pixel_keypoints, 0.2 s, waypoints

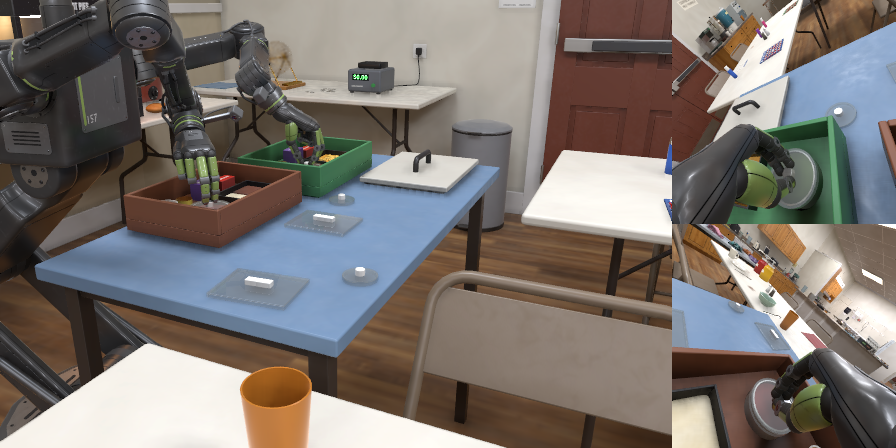R -243 -53 1176, 13 99 3, 30 -1 -95, 1, tips 16 41 123, 24 53 125, 6 60 126, -11 43 56, -22 41 51. L -74 -150 1451, 5 94 33, -100 7 -5, 6, tips 14 -40 124, 23 -61 125, 5 -60 125, -10 -43 56, -22 -42 51. Base. Camera 417, -1 -94 -34

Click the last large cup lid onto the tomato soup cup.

R366373501373465500374465505t501515494i498493497m500488496r500500500l500500500 L465335503463411504471410503t503481492i498511496m500509496r500500500l500500500 B500500500
